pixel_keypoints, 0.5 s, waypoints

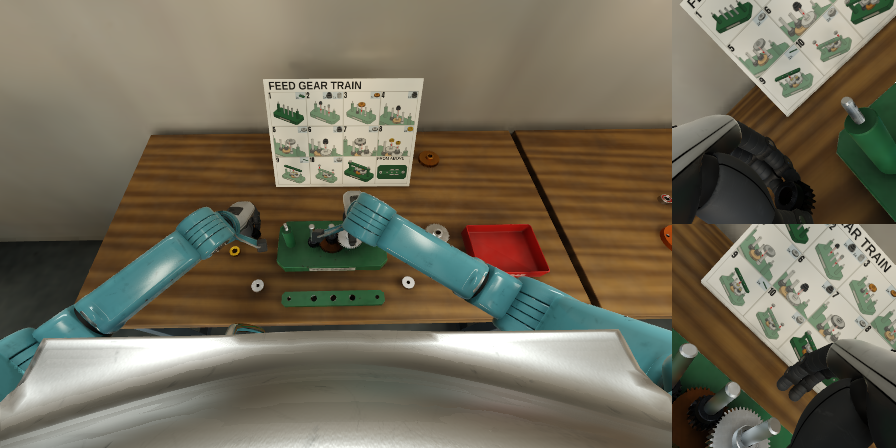R 37 1 660, 1 51 86, -1 -86 51, 75, tips 16 2 124, 24 92 126, 6 92 125. L -208 23 685, 0 50 86, 2 86 -50, 21, tips 16 -28 125, 24 -65 125, 7 -64 126. Base. Camera 696, 0 -50 -87

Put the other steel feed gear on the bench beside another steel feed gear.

R516477583514543570513490571t500500500i500500500m500500500 L412500607423539598425526586t500483495i499508498m500509497 B500500500
